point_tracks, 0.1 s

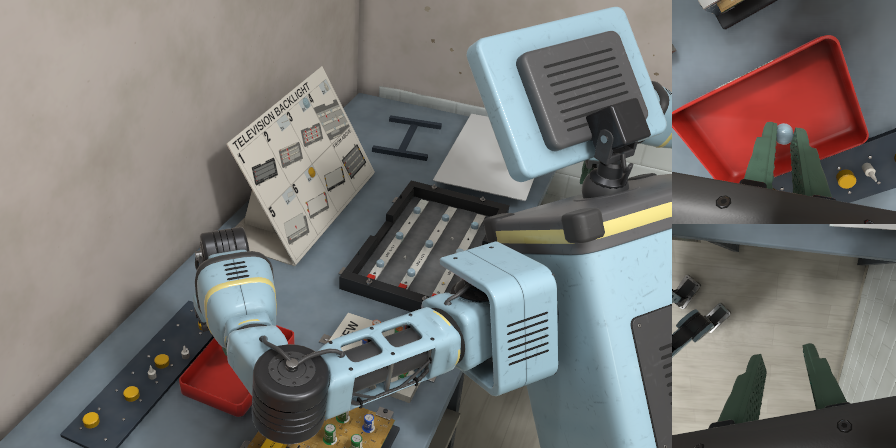R 542 -85 1626, -1 80 60, 12 -59 80, 36. L -179 211 1313, -1 81 59, -90 25 -36, 15. Base. Camera 1025, 1 -81 -59
0: (597.9, 135.1, 1.554)
1: (588.0, 190.8, 1.603)
2: (584.2, 176.6, 1.648)
10: (227.8, 292.1, 1.242)
11: (223.1, 346.9, 1.307)
12: (242.0, 340.8, 1.319)
base: (0.000, 0.000, 0.000)

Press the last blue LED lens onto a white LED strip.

0: (597.9, 135.2, 1.555)
1: (587.9, 190.9, 1.604)
2: (584.1, 176.7, 1.648)
10: (257.2, 280.9, 1.266)
11: (255.5, 334.0, 1.333)
12: (266.1, 330.5, 1.340)
